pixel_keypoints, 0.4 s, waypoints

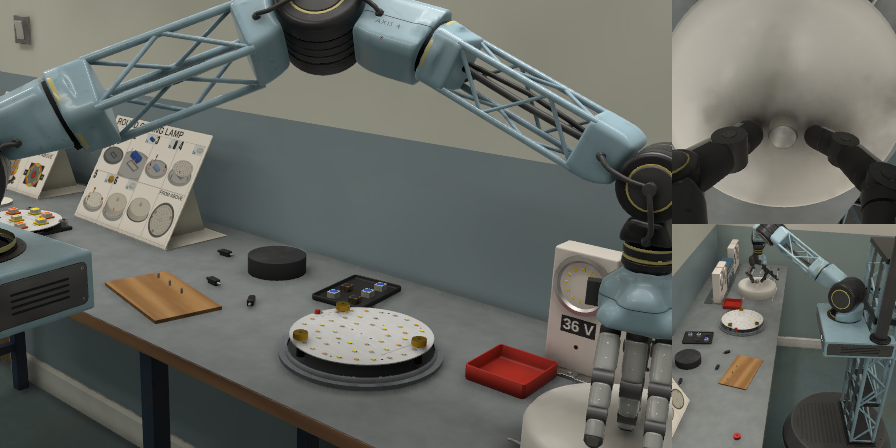R 357 218 1043, -2 96 28, -38 25 -89, 36, tips 0 -31 176, 30 119 162, 0 28 178, -30 124 157. Camera 570, 2 -96 -27

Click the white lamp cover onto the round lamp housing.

R802630501792754497789780504t500505500i500506494m500496500r500500500
